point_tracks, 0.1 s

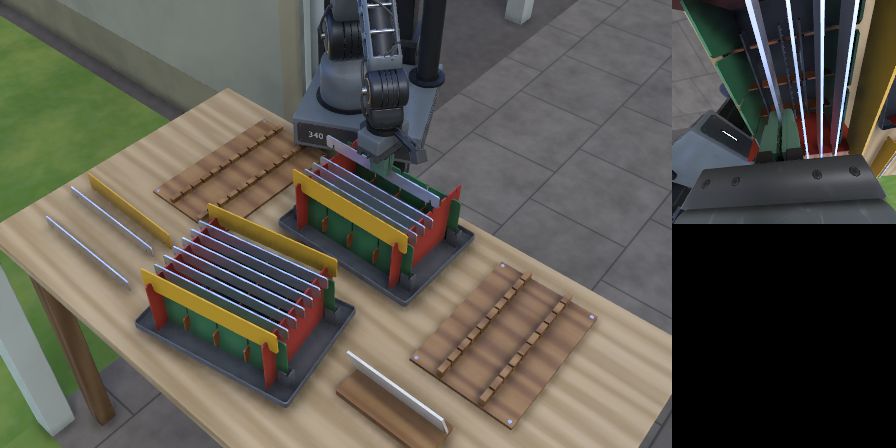R 90 -115 1469, -1 70 72, -66 53 -53, 2. Base. Camera 1952, 0 -70 -71
0: (383.4, 117.7, 1.383)
1: (383.6, 162.9, 1.475)
2: (376.6, 168.4, 1.463)
base: (0.000, 0.000, 0.000)

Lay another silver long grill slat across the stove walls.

0: (386.5, 119.4, 1.381)
1: (386.1, 164.8, 1.473)
2: (379.8, 169.9, 1.462)
